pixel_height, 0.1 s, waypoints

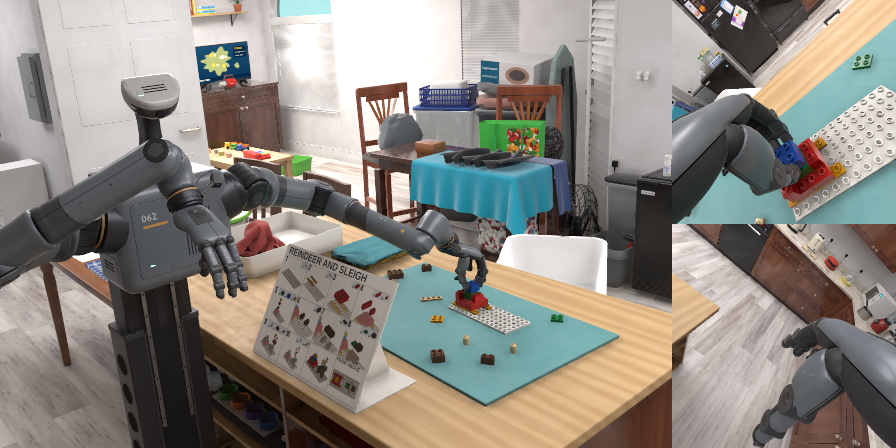R -244 454 1172, 0 100 0, 63 0 -78, 96, tips 17 -13 122, 29 106 123, 6 107 125, -18 107 121. L 322 773 1816, 4 100 0, -87 4 -49, 26, tips 17 -26 123, 26 -69 124, 6 -68 125, -13 -42 57. Base. Camera 862, -2 30 95, 100 8 0

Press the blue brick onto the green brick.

R219277408t500500500 L471282089500500500486t503474491i499514496m500514494r500501500 B500500500
